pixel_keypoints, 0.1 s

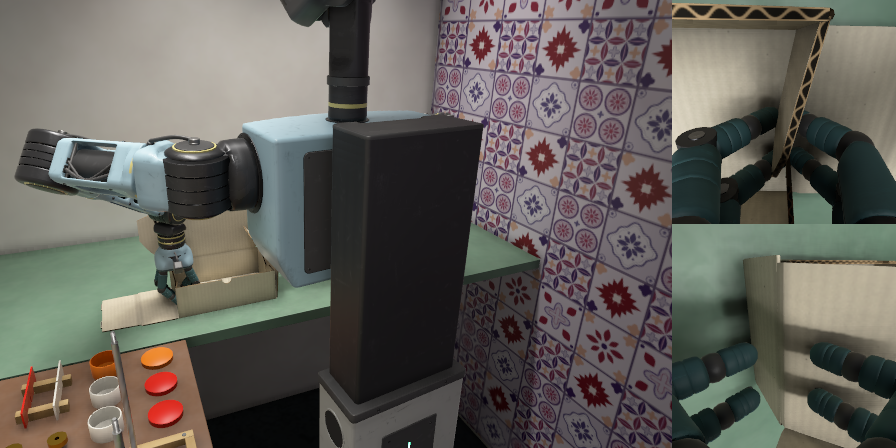R -166 76 1206, -51 85 11, -76 -38 -52, 31, tips 19 -24 109, 19 24 109, -19 24 109, -19 -25 110. L -376 170 1148, -2 93 38, -91 13 -39, 0, tips 20 4 129, 19 -10 128, -19 -3 129, -19 10 130. Base. Camera 607, 1 -93 -37

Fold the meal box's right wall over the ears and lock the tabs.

R450492500441560506421552504t500500500i500501500m500501501r500501499 L337546502339615502348612502t503497500i500517491m500514493r500481491
